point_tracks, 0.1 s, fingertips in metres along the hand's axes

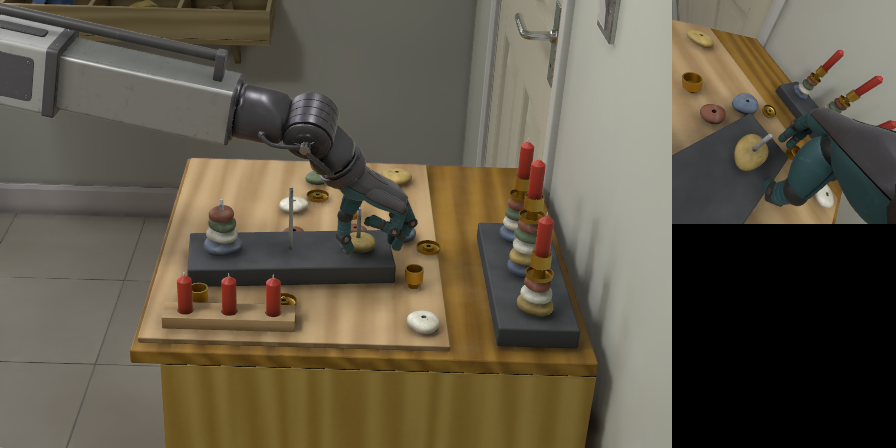R 54 26 1620, -6 87 48, 94 -11 33, 56, tips 15 11 122, 24 82 123, 6 81 123, -8 29 67, -18 31 59. Base. Camera 1667, 3 -88 -48
0: (378.9, 166.4, 1.562)
1: (347.7, 244.0, 1.607)
2: (396.3, 237.7, 1.632)
3 thumb: (0.015, 0.011, 0.122)
4 index: (0.024, 0.082, 0.123)
5 middle: (0.006, 0.081, 0.123)
6 ring: (-0.008, 0.029, 0.067)
7 little: (-0.018, 0.031, 0.059)
base: (0.000, 0.000, 0.000)

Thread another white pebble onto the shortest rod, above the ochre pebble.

0: (396.7, 181.5, 1.524)
1: (363.8, 262.5, 1.565)
2: (416.2, 252.4, 1.597)
3 thumb: (0.015, 0.009, 0.122)
4 index: (0.024, 0.086, 0.123)
5 middle: (0.006, 0.086, 0.123)
6 ring: (-0.009, 0.029, 0.070)
7 little: (-0.018, 0.032, 0.067)
